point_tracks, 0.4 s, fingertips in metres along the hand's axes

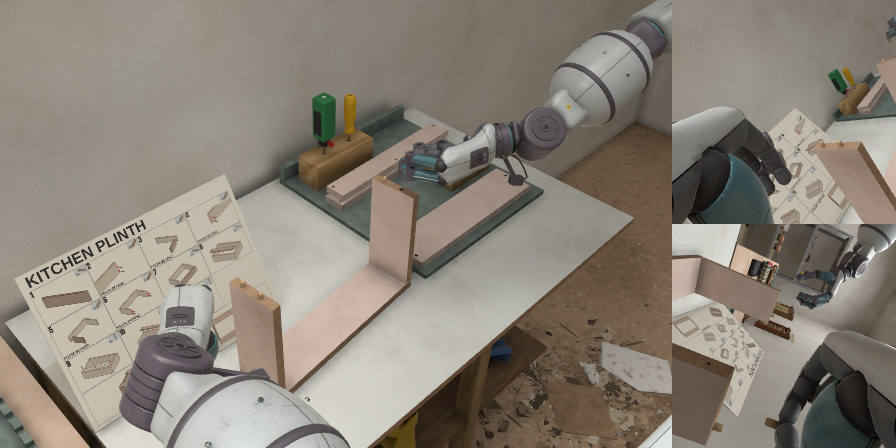R 122 -124 1358, -88 -16 45, -47 48 -74, 0, tips 25 45 133, 27 67 136, 9 55 80. L -189 168 1020, -7 47 88, 15 88 -45, 50, tips 21 -23 153, 30 -94 154, 6 -93 155. Base. Camera 1078, 0 -77 -63
0: (462.4, 164.3, 1.303)
1: (402.9, 154.0, 1.365)
2: (398.6, 158.5, 1.350)
3 thumb: (0.025, 0.045, 0.133)
4 index: (0.027, 0.067, 0.136)
5 middle: (0.009, 0.055, 0.080)
10: (190.3, 312.2, 0.915)
11: (201.2, 367.1, 1.005)
12: (198.0, 319.4, 1.036)
13 thumb: (0.021, -0.023, 0.153)
14 index: (0.030, -0.094, 0.154)
15 middle: (0.006, -0.093, 0.155)
base: (0.000, 0.000, 0.000)

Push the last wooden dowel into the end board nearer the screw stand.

0: (461.5, 179.7, 1.331)
1: (400.8, 167.4, 1.382)
2: (397.3, 173.0, 1.367)
3 thumb: (0.025, 0.047, 0.132)
4 index: (0.027, 0.065, 0.135)
5 middle: (0.009, 0.055, 0.081)
10: (190.3, 312.2, 0.915)
11: (201.1, 367.1, 1.005)
12: (197.9, 319.2, 1.036)
13 thumb: (0.022, -0.023, 0.153)
